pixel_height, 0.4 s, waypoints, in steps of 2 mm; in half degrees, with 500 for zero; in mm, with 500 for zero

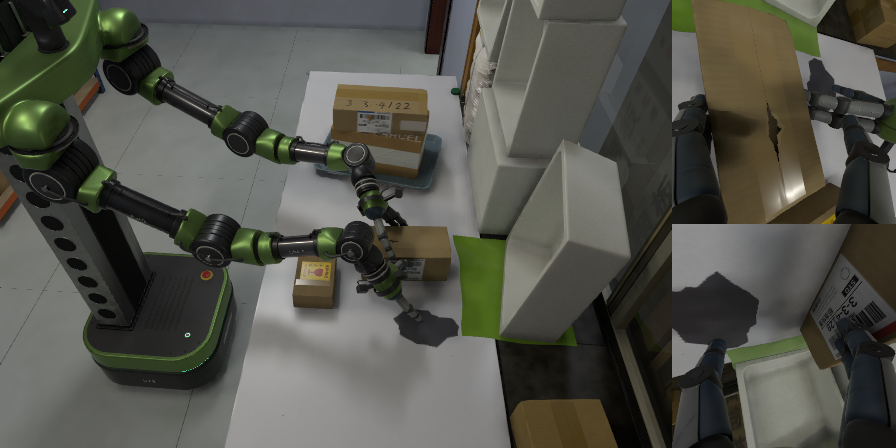R 177 1031 745, 57 75 33, -18 -27 95, 124, tips 0 -75 146, 12 66 149, -12 66 149. L 148 987 863, 52 71 -48, -30 -37 -88, 126, tips 0 75 145, 12 -84 142, -12 -84 142. Camera 1845, -1 73 69, 100 1 0

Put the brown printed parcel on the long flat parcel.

R411284410499500500502i500516494m500515494 L396239434499501500500i500520508m500519508
